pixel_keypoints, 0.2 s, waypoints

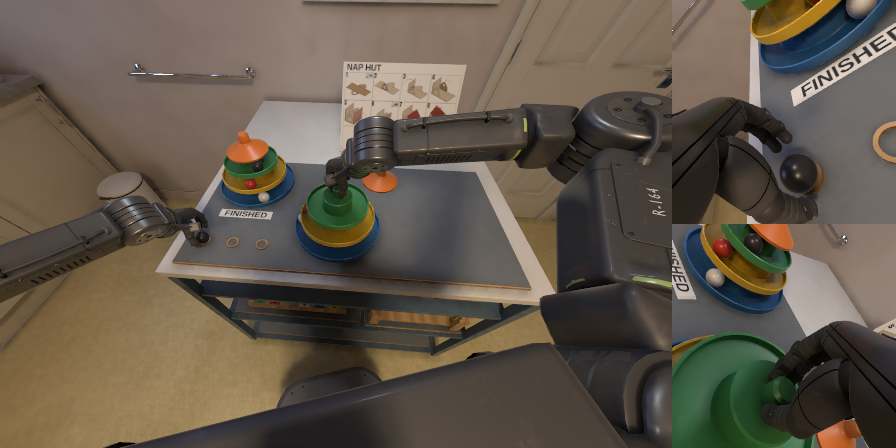R 3 -80 542, -1 61 79, -46 -71 53, 17, tips 12 23 104, 20 52 105, 5 53 105, -8 35 47, -18 35 43. L -362 28 596, -1 62 78, 19 77 -61, 52, tips 13 -7 104, 20 -72 105, 6 -72 106, -8 -33 55, -18 -33 50. Base. Head -11 52. Camera 526, 0 -62 -78

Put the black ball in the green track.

R501393525503460527499452512t501513496i499494498m499494498r500500500l500500500 L341470512363535506367499514t500500500i500500500m500500500r500500500l500500499 B500500500
